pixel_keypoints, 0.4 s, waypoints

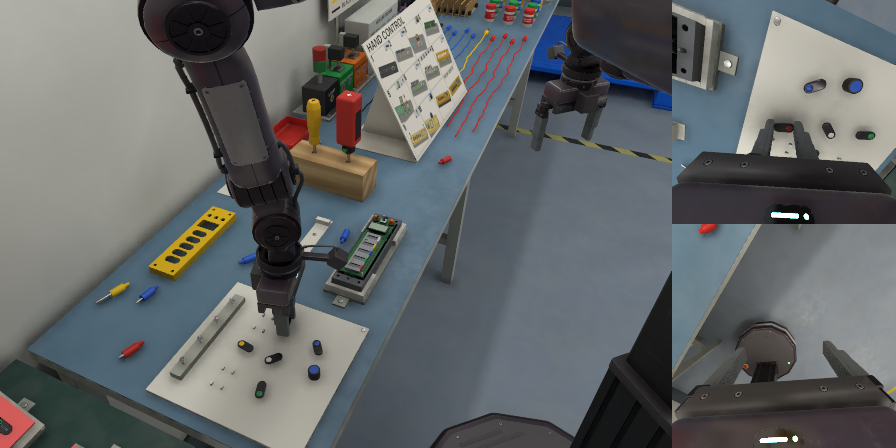R 451 -170 1092, 1 78 63, 94 -21 25, 110. L -82 158 899, 1 78 62, -19 61 -77, 28. Base. Camera 1493, -1 -78 -63

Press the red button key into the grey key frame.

R739287500696380500750363500 L448489443451585460456573437
